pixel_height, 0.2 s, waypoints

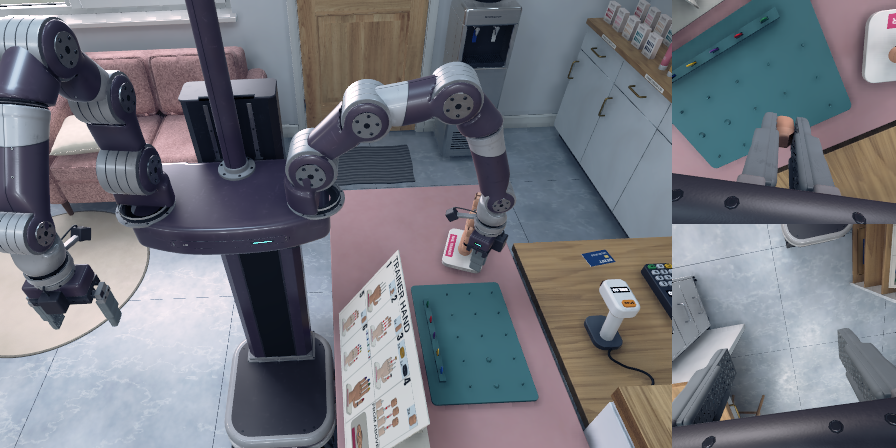R -471 695 472, 0 100 0, 100 0 4, 94. L 331 889 751, -1 100 0, 60 1 80, 16. Base. Camera 1105, -2 70 71, 100 3 0

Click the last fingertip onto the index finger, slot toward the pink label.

R085317409500500500500 L477250231500462500484
